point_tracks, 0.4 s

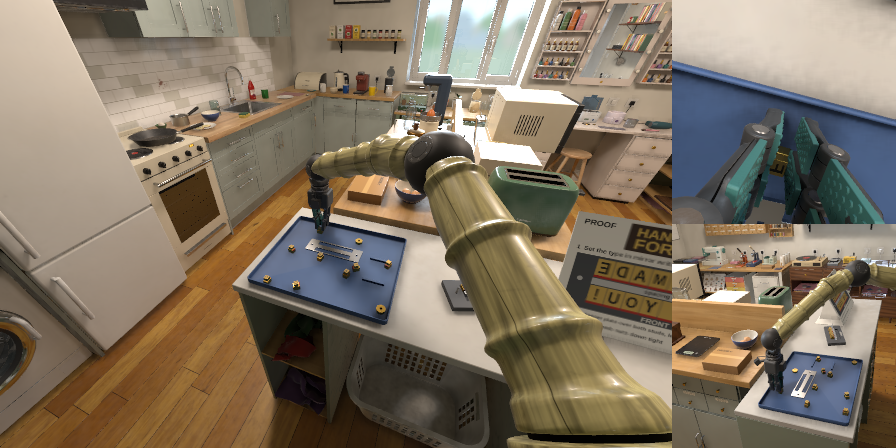R -54 -4 1010, 2 80 60, 93 22 -31, 13. Base. Camera 1506, 0 -81 -59
0: (319.5, 195.3, 0.938)
1: (317.1, 221.1, 1.015)
2: (325.0, 222.9, 1.005)
base: (0.000, 0.000, 0.000)

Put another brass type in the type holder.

0: (319.3, 189.2, 0.923)
1: (317.5, 215.9, 1.000)
2: (324.3, 217.5, 0.991)
